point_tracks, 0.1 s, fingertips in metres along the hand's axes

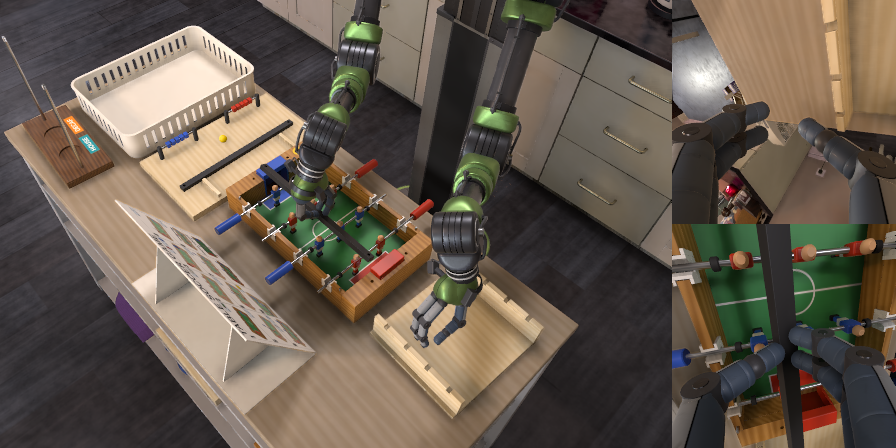R -43 -29 1360, 14 49 86, 72 -64 25, 4, tips 0 -8 141, 12 13 147, -12 13 147. L 184 218 1114, -37 86 34, 83 14 53, 25, tips 0 21 145, 12 -21 147, -12 -21 146. Base. Camera 2056, 1 -62 -78
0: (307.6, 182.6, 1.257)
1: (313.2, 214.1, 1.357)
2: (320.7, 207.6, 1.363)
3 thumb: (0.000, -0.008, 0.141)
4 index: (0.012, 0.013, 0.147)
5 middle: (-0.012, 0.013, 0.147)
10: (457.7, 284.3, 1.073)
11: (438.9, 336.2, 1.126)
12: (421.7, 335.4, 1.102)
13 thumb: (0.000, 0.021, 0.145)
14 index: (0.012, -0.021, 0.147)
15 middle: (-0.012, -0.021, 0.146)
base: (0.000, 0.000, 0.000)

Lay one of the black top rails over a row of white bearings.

0: (321.3, 175.0, 1.278)
1: (331.3, 201.2, 1.384)
2: (337.1, 195.3, 1.386)
3 thumb: (0.000, 0.011, 0.130)
4 index: (0.012, -0.010, 0.135)
5 middle: (-0.012, -0.009, 0.136)
10: (457.7, 284.3, 1.073)
11: (438.9, 336.3, 1.126)
12: (421.6, 335.4, 1.102)
15 middle: (-0.012, -0.021, 0.147)
